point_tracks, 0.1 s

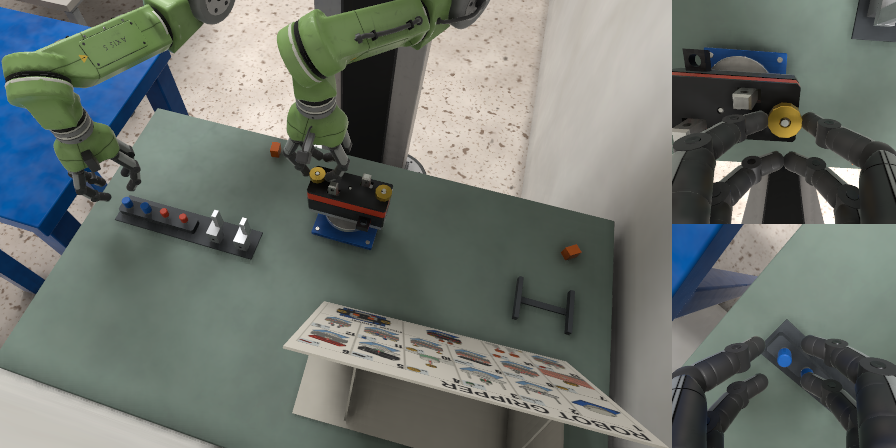R -411 -76 869, 0 48 88, 88 -42 23, 29, tips 19 -23 146, 18 22 146, -18 22 147, -18 -23 147. L -27 -105 824, 1 48 88, -97 -22 13, 26, tips 18 21 147, 18 -21 147, -18 -7 143, -18 7 142. Base. Camera 1603, -1 -48 -88
0: (83.3, 141.1, 0.764)
1: (100.9, 187.3, 0.864)
2: (126.8, 176.9, 0.875)
3: (0.019, -0.023, 0.146)
4: (0.018, 0.022, 0.146)
5: (-0.018, 0.022, 0.147)
6: (-0.018, -0.023, 0.147)
10: (316.3, 117.3, 0.719)
11: (307.1, 160.8, 0.827)
12: (332.0, 166.1, 0.821)
13: (0.018, 0.021, 0.147)
14: (0.018, -0.021, 0.147)
15: (-0.018, -0.007, 0.143)
16: (-0.018, 0.007, 0.142)
base: (0.000, 0.000, 0.000)

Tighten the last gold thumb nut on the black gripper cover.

0: (83.1, 141.2, 0.764)
1: (100.6, 187.5, 0.864)
2: (126.8, 177.0, 0.875)
3: (0.018, -0.023, 0.146)
4: (0.018, 0.023, 0.146)
5: (-0.018, 0.023, 0.146)
6: (-0.018, -0.023, 0.146)
10: (310.7, 117.6, 0.718)
11: (301.0, 166.1, 0.821)
12: (327.7, 161.3, 0.826)
13: (0.018, 0.022, 0.147)
14: (0.018, -0.023, 0.147)
15: (-0.018, -0.009, 0.143)
16: (-0.018, 0.009, 0.142)
